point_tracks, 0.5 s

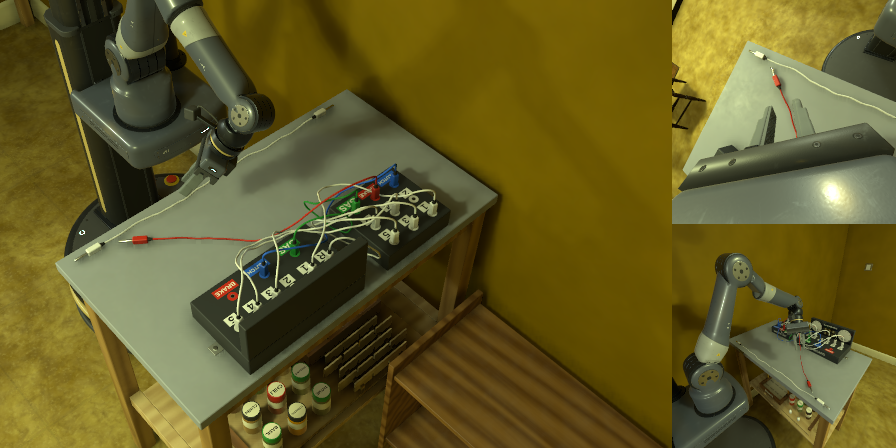R -299 -80 1652, -63 56 53, 3 -66 75, 27. Base. Camera 2144, 2 -66 -75
0: (219.7, 146.5, 1.589)
1: (184.4, 190.5, 1.635)
2: (188.2, 175.9, 1.670)
base: (0.000, 0.000, 0.000)

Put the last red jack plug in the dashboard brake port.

0: (199.7, 180.4, 1.637)
1: (157.3, 218.3, 1.668)
2: (157.4, 201.5, 1.699)
